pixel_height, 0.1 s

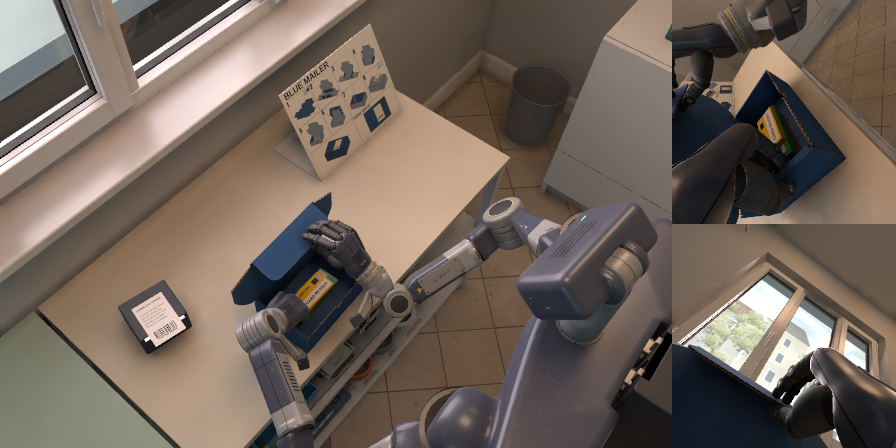R -49 1252 815, -82 16 55, -13 -99 9, 6, tips 16 35 124, 22 56 126, 5 56 125, -14 55 123, -26 55 110. L -101 1397 673, -20 96 16, -63 0 -77, 3, tips 15 -35 124, 22 -54 126, 4 -54 125, -12 -54 121, -28 -49 109. Base. Camera 1458, 0 83 56, 100 -1 0

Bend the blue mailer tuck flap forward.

R308238196499500499509t499495500i500507499m500505499r500509499l500509500 L287325058500500500497t502483493i498512495m500504498r500503499l501501500 B500500500
